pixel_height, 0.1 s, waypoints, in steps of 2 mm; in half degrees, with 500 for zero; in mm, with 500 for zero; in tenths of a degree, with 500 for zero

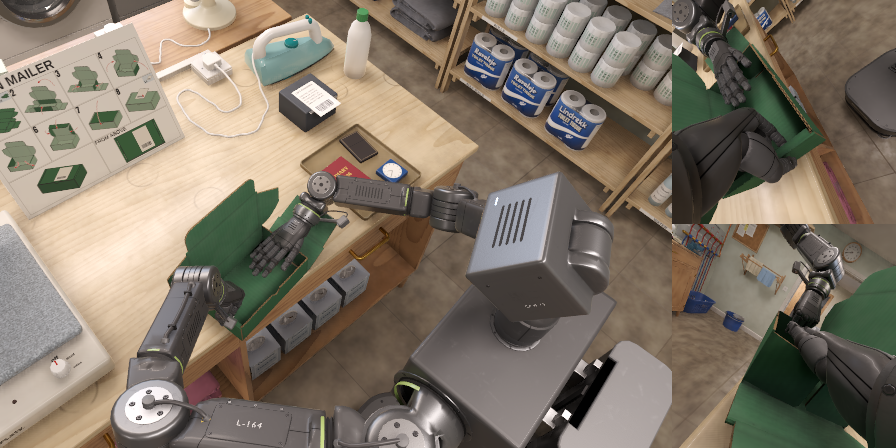R -24 1077 600, -15 87 -47, -64 -45 -63, 24, tips 44 88 62, 22 120 82, 3 129 86, -15 122 82, -33 104 71. L -138 1050 460, -17 95 -25, -53 -30 -79, 0, tips 13 -29 103, 15 -45 101, 5 -39 54, -9 -36 47, -18 -35 43. Base. Camera 1945, 7 83 56, 100 -9 0

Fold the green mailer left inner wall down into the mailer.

R284269431499500500501t499500500i500500500m500500500r500500500l500500501 L226317447508500494499t505466481i504520488m500501499r501501501l500500500 B500500500
